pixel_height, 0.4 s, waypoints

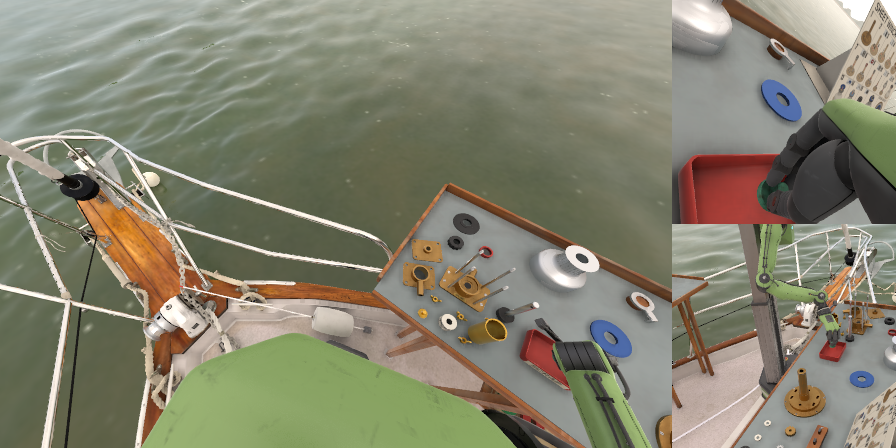R 618 707 33, 14 99 -10, 98 -12 18, 4, tips 15 35 124, 24 53 125, 6 55 125, -10 42 57. Base. Camera 772, 0 83 55, 100 0 0

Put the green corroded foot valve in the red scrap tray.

R557356047500479500496t500507498i499497499m500496498r500500500 B500500500
